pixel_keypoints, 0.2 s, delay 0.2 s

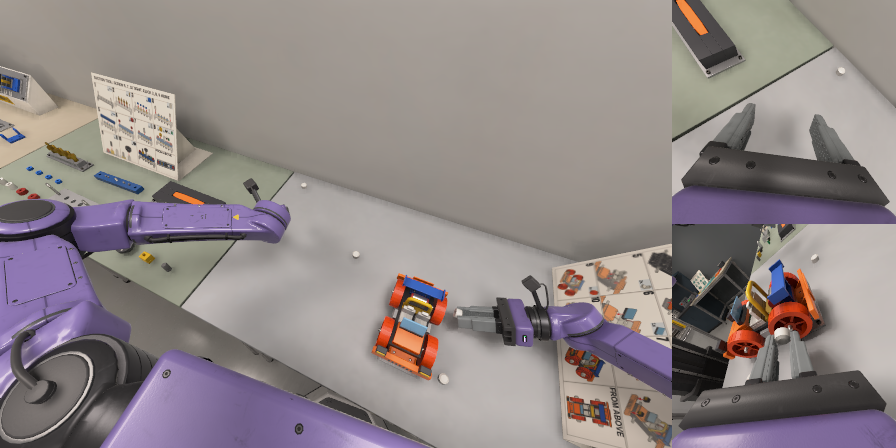R 294 216 592, -90 8 43, 37 -39 84, 20. L -192 -23 731, -25 -9 96, 94 -27 21, 78. Base. Camera 1520, 0 -62 -79

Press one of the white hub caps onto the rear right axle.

R675647537615644550615635522 L432491502449480502415494502 B500500500
